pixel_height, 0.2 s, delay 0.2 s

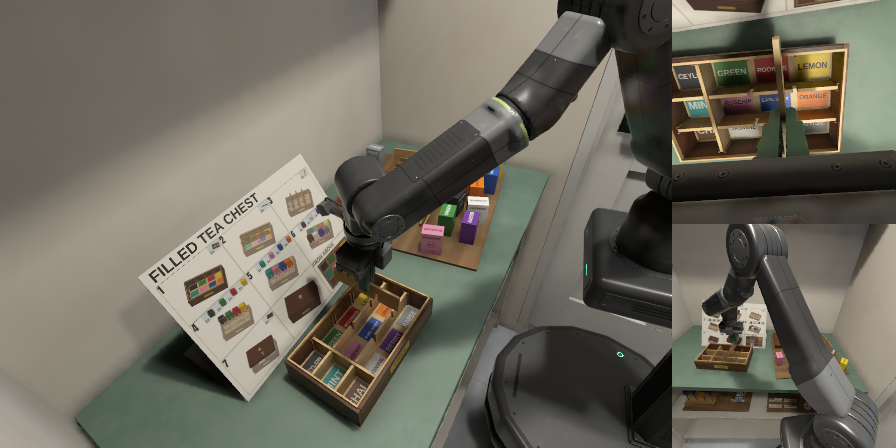R -2 537 463, -4 100 3, 59 0 80, 4. Base. Camera 667, -7 64 77, 99 11 0

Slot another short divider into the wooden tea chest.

R359311111500501501496 B500500500
